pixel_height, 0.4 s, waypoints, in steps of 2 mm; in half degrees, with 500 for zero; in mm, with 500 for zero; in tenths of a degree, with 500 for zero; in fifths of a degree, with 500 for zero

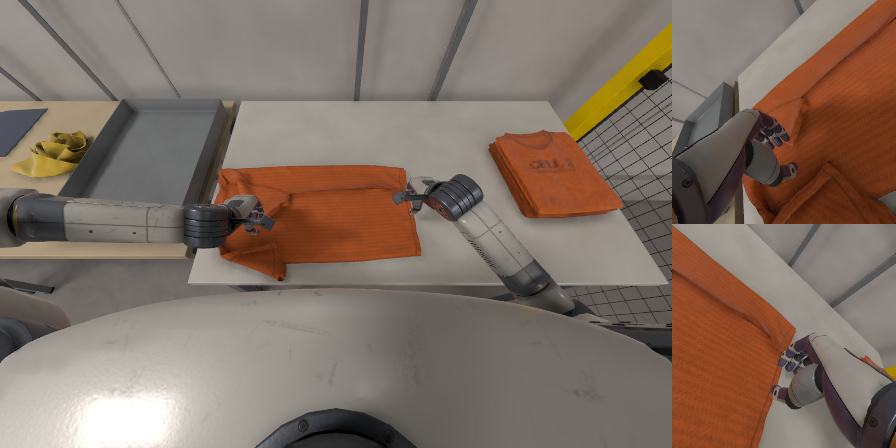R 219 562 349, 0 100 1, 0 -1 100, 30, tips 15 24 125, 21 69 125, 4 70 125, -13 70 122, -27 72 109. L -220 556 286, 0 100 0, 0 0 -100, 34, tips 15 -22 124, 21 -72 125, 4 -72 125, -13 -72 122, -28 -74 109. Base. Head 0 63. Camera 1458, 0 89 45, 100 0 0

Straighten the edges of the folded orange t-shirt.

R411207452503500500501t500500500i500500500r500499500l500500500 L256221455503500500500t500500500i500500500m500500500r500500500l500500500 B500500500 E500499
